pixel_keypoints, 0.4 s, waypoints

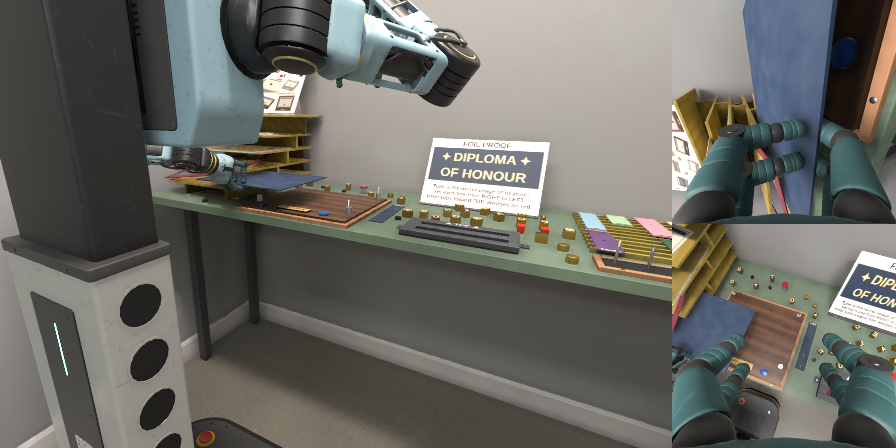R 59 -376 896, 7 58 81, 99 5 -12, 79, tips 18 -48 131, 19 48 131, -19 48 131, -19 -48 131. L -289 -142 1081, 42 17 89, -25 97 -7, 0, tips 19 17 132, 19 12 108, -19 13 109, -19 20 133. Base. Camera 1074, 2 -96 -29

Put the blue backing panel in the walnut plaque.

R521211499502282500543282499t500500500i500500500m500500501r500500500 L422417443446441450448430450t500475487i500509494m500508493r500487497 B500500500
